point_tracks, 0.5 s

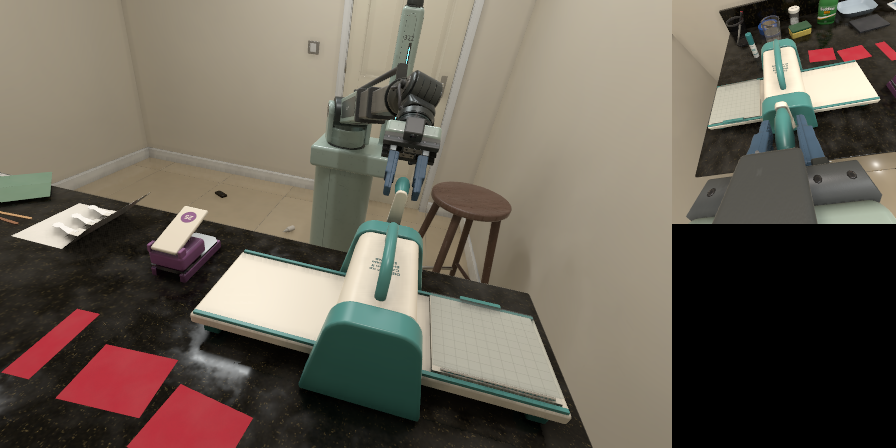R 110 -59 549, -24 88 -41, -97 -20 14, 36. Camera 387, 11 -85 -51
0: (411.7, 131.7, 0.597)
1: (417.9, 190.4, 0.545)
2: (384.3, 184.1, 0.553)

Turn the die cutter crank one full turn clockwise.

0: (413.6, 116.5, 0.648)
1: (435.6, 171.8, 0.592)
2: (373.2, 160.6, 0.608)
